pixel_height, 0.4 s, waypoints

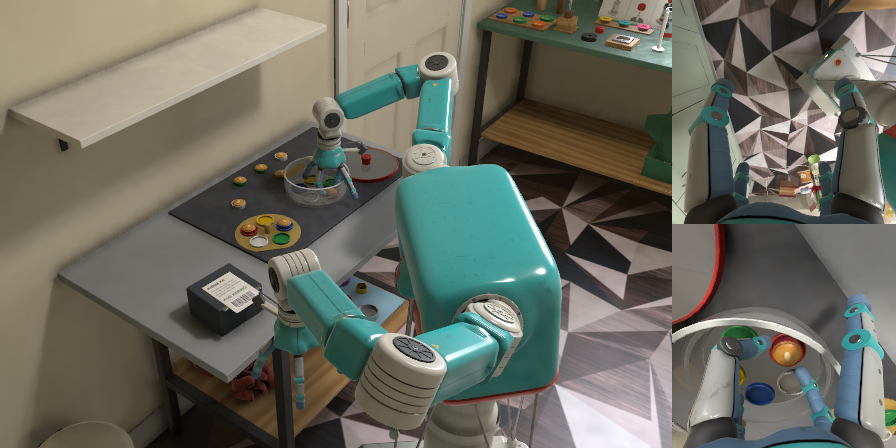R -21 1044 1661, 1 100 1, -61 1 -80, 41, tips 0 -27 123, 83 0 118, 0 27 123, -82 0 118. L -68 935 897, -1 100 0, -8 0 100, 126, tips 0 73 123, 73 0 123, 0 -73 123, -73 0 123. Base. Camera 1081, 0 57 82, 100 0 0

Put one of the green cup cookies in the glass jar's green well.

R309167087500527500504t500498500i513500491m500501500r486500491 L298369146500500499500 B499500500
